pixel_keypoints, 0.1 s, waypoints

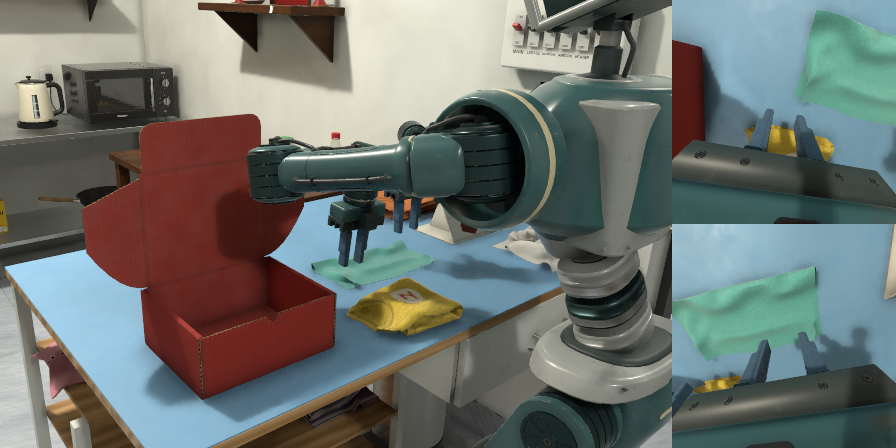R 162 4 1433, -4 94 33, 78 -18 60, 40. L 31 70 1264, -12 93 34, 77 -14 63, 30. Base. Camera 570, 3 -94 -33

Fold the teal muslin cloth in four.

R568427495553506494573498497 L523458496526539492508545492 B500500500
